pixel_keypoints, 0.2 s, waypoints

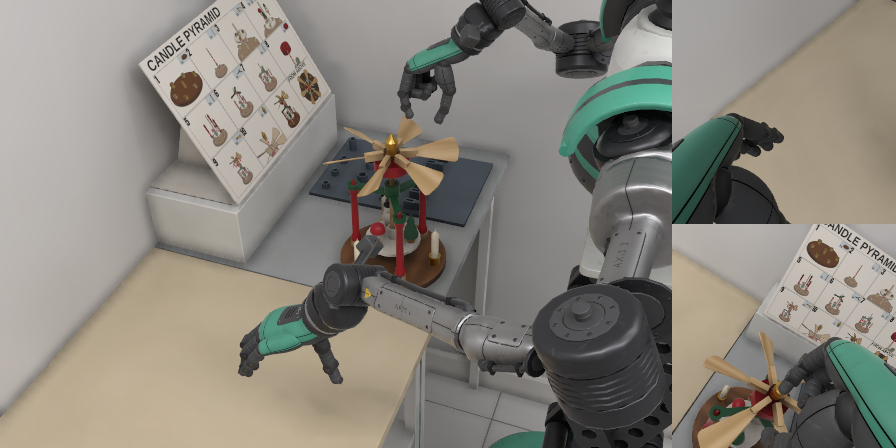R 148 -186 1369, -2 86 50, -92 -22 34, 21, tips 15 22 124, 15 72 126, 6 43 74, -10 40 66, -21 39 60. L -55 196 1121, 6 78 62, 93 17 -31, 96, tips 15 12 123, 21 -106 124, 4 -106 125, -13 -107 122, -28 -104 102. Base. Camera 1075, -6 -78 -62

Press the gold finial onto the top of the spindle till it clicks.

done
